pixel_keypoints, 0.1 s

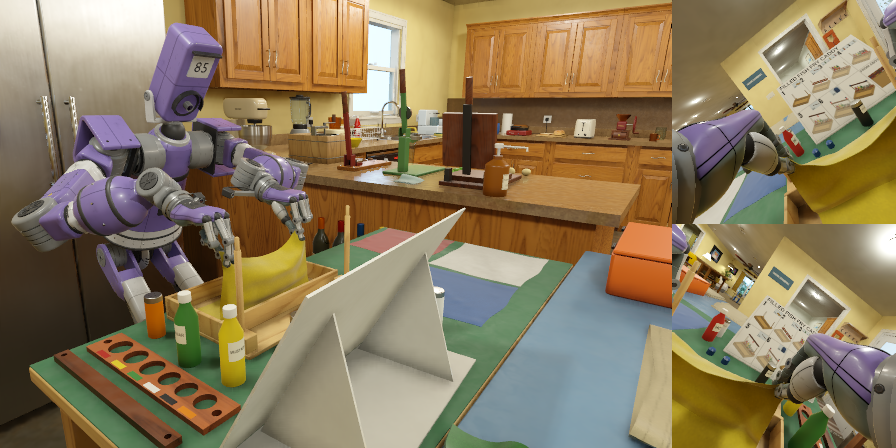R -207 67 845, 39 92 -7, 69 -34 -64, 0, tips 15 40 125, 24 49 125, 7 50 126, -10 43 56. L -79 26 1004, 39 92 -7, -69 34 64, 0, tips 17 -40 126, 20 -51 126, 7 -45 63, -10 -43 55. Base. Camera 424, 1 -97 -26

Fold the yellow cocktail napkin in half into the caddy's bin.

R369465497t501515495i498493497m499493496r500500500 L445443497462518499469513495t500483494i499515494m500500500r500500500 B500500500
